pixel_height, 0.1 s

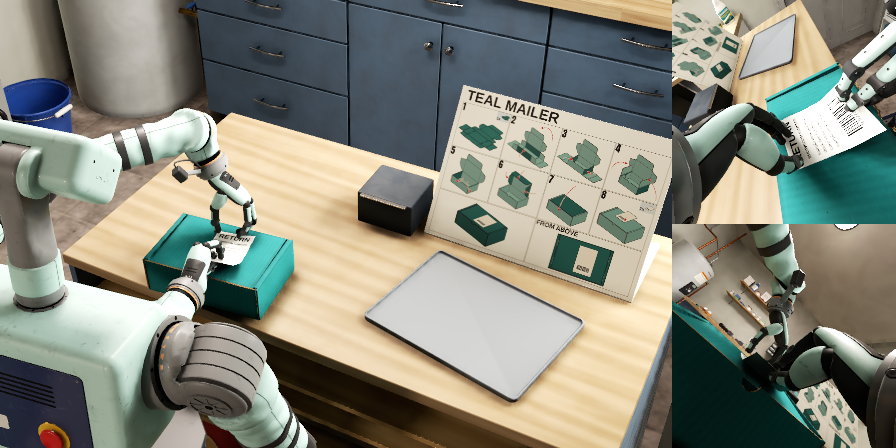R -240 1077 1274, 29 58 76, 21 -82 54, 2, tips 13 29 105, 17 43 106, 4 45 105. L -222 1087 1367, -21 96 -18, -98 -20 10, 28, tips 13 -18 104, 18 -60 105, 4 -57 104. Base. Camera 1178, -1 62 79, 100 2 0

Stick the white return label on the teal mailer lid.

R206263111497500501510t499495499i499509500m500507500 L225234087500500501505t500500500i500499500m499491503 B500500500
